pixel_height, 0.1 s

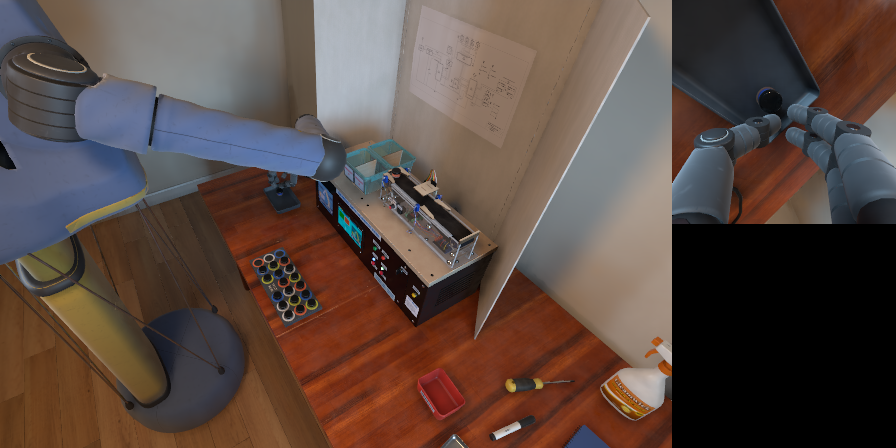R -240 1032 1283, -40 89 21, -88 -43 19, 6, tips 0 -15 177, 15 13 178, -15 13 178. Base. Camera 1077, 0 71 71, 100 -1 0

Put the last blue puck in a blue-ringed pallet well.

R278183047500500500501t500499500i500500500m500500501 B500500500
